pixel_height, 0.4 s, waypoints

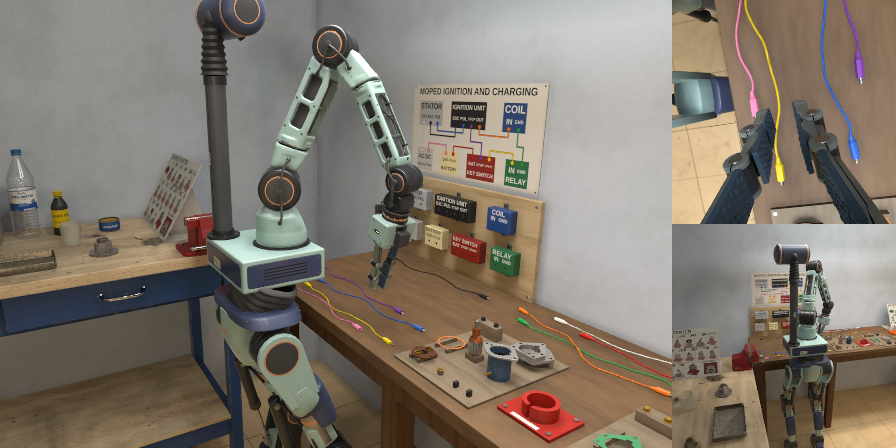R 109 471 1249, -17 96 21, 81 2 59, 21. Base. Camera 599, 0 25 97, 100 0 0

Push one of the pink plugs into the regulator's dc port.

R368299098508516503500 B500500500
